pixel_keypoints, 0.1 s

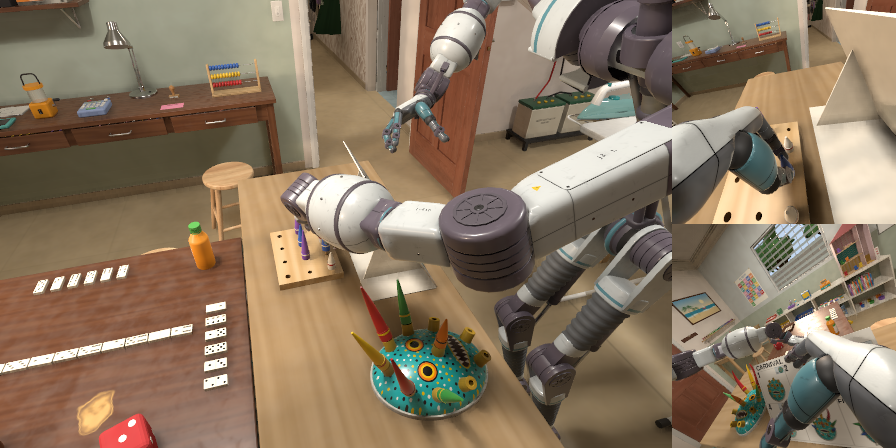R 226 -229 1072, 19 86 -47, -98 15 -14, 119, tips 21 -14 152, 30 130 154, 6 130 154. L -34 35 1116, 35 71 61, 50 42 -76, 1, tips 21 -43 153, 24 -75 154, 9 -54 84. Base. Camera 1541, -4 -80 -60

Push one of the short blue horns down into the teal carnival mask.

R569326500t500500500i500500500m500500500 L468463475485512481483509475t501488496i502513496m500500496 B500500500
